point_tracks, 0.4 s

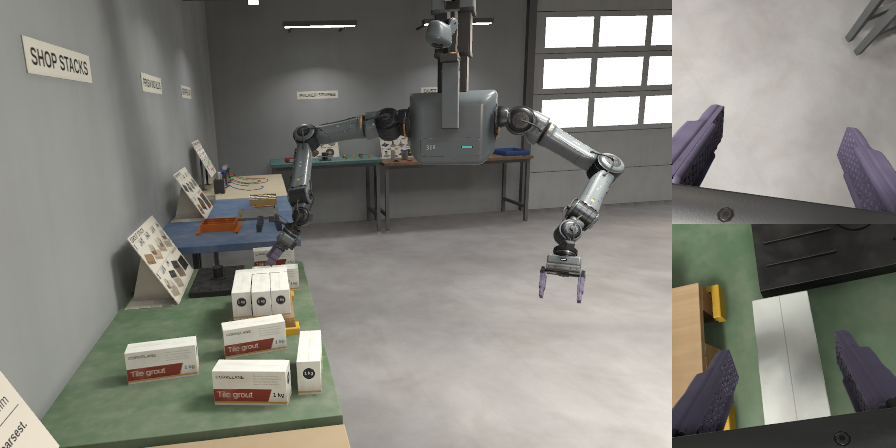R -253 135 1993, -60 79 10, -12 -21 97, 80. L 676 216 1551, -27 90 -35, -88 -7 48, 94. Base. Camera 688, -4 -97 -22
0: (288.0, 233.5, 1.981)
1: (269.5, 261.6, 1.945)
2: (269.7, 254.4, 2.042)
10: (563.5, 258.0, 1.593)
11: (538.9, 292.1, 1.578)
12: (579.8, 297.4, 1.524)
base: (0.000, 0.000, 0.000)

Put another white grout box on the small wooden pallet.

0: (288.7, 241.1, 1.989)
1: (270.4, 269.2, 1.953)
2: (270.5, 261.7, 2.050)
